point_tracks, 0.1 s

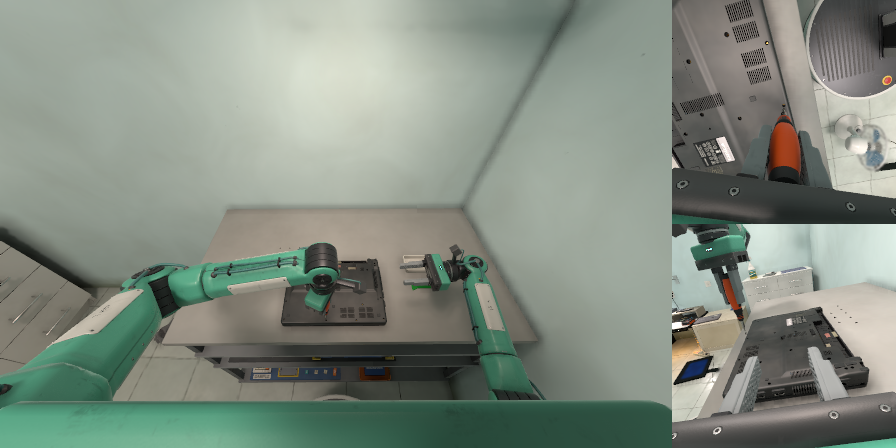R 227 163 732, -99 9 8, -1 -72 69, 50. L -32 230 637, 0 70 72, -41 65 -63, 26. Base. Head 0 46. Camera 759, 0 -69 -72
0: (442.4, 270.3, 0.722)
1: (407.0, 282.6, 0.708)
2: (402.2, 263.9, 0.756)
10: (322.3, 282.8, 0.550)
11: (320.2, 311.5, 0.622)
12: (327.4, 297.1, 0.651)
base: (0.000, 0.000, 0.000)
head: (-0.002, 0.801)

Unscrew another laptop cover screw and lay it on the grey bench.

0: (442.3, 270.3, 0.722)
1: (406.9, 282.6, 0.708)
2: (402.1, 263.9, 0.756)
10: (322.1, 282.2, 0.548)
11: (322.1, 306.8, 0.628)
12: (325.3, 300.5, 0.641)
